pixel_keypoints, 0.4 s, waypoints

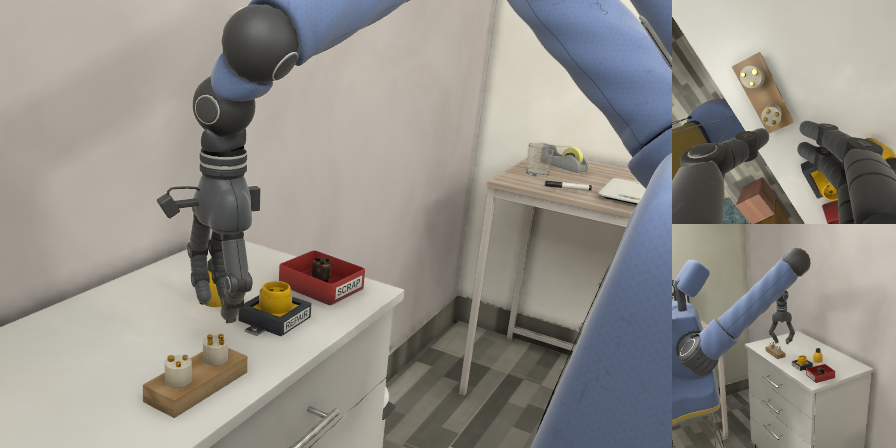R -156 99 1004, -7 93 35, -46 -34 82, 38, tips 0 -31 176, 15 29 178, -15 29 178. Base. Camera 553, 7 -94 -34

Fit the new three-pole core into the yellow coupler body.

R343535416353683417333650421t500500500i500500500m500501500 B500500500
